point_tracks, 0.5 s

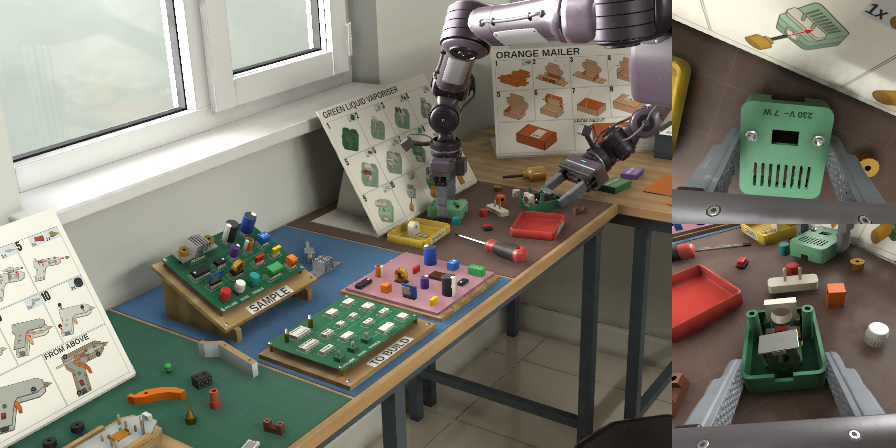R 501 -63 2105, -78 60 -18, -42 -29 86, 65. L 251 -42 2072, 6 93 35, 35 -35 87, 65. Base. Camera 1478, -6 -93 -36
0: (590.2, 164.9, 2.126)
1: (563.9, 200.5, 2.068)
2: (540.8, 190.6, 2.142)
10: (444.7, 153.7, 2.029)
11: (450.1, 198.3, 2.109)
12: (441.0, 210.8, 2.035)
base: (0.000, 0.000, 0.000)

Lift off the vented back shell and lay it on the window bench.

0: (590.2, 165.1, 2.126)
1: (562.5, 200.3, 2.073)
2: (542.1, 191.6, 2.138)
10: (444.8, 154.8, 2.030)
11: (450.8, 198.5, 2.114)
12: (440.5, 212.8, 2.031)
